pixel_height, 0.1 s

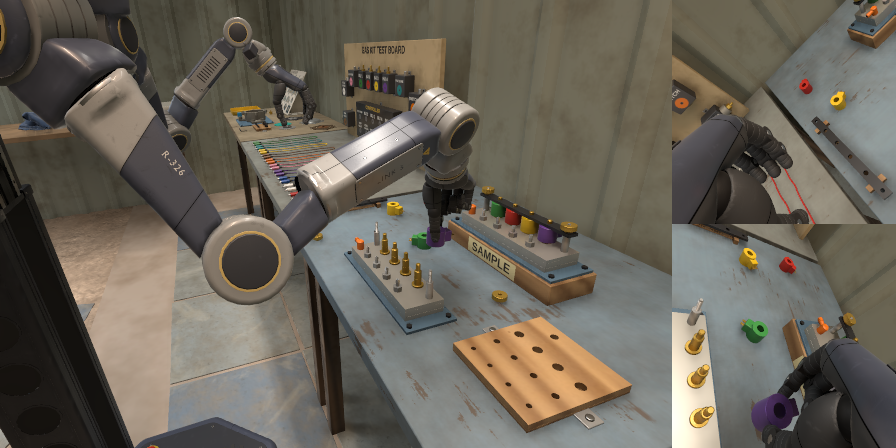R 160 306 639, 1 100 0, 35 0 94, 13, tips 15 27 124, 16 68 125, 7 44 65, -10 41 58, -22 41 53. L -115 174 1054, 0 100 0, -99 0 -15, 39, tips 15 -20 124, 21 -75 125, 4 -74 125, -12 -75 122, -27 -77 109. Base. Camera 425, -2 41 91, 100 5 0

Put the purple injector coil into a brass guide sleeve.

R422235122500504501487t501516495i502484495m500500498r500500499l500500499 L294119251500500500500t500500500i500500500m500500500l500500500 B500500500
